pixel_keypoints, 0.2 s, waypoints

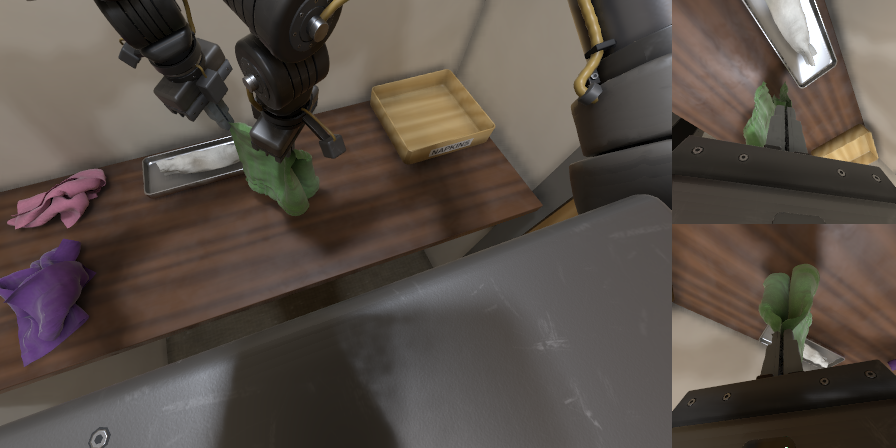R -85 -132 509, -15 18 97, -46 86 -23, 2. L -203 -189 538, 12 32 94, 46 -86 23, 2. Base. Camera 600, 0 -46 -89

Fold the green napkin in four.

R452295507455349506451369505 L340261471386328482381347480
